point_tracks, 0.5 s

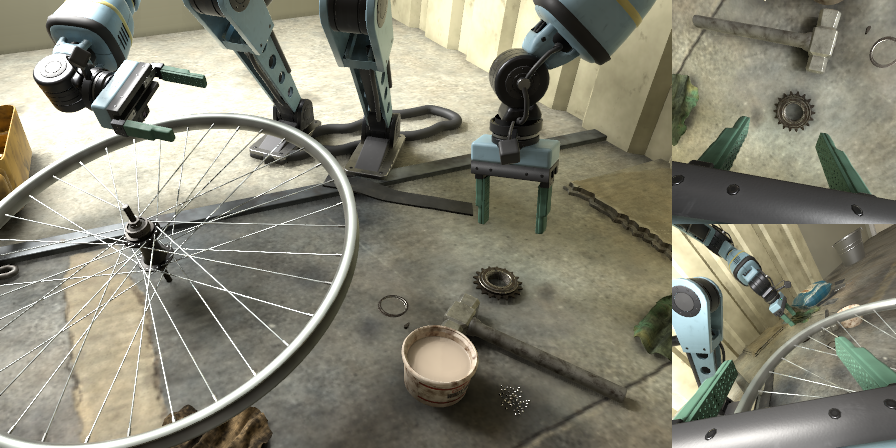R -237 -182 848, 96 21 -17, -27 80 -54, 110. L 262 -7 818, 9 90 42, -82 -17 55, 75. Camera 619, 0 -80 -60
0: (112.4, 92.0, 0.868)
1: (198.7, 77.7, 0.882)
2: (163.3, 135.4, 0.813)
10: (514.0, 140.6, 0.769)
11: (479.9, 213.3, 0.845)
12: (543.3, 223.7, 0.792)

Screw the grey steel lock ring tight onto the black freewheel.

10: (509.2, 119.8, 0.766)
11: (479.0, 202.0, 0.825)
12: (549.6, 202.1, 0.776)
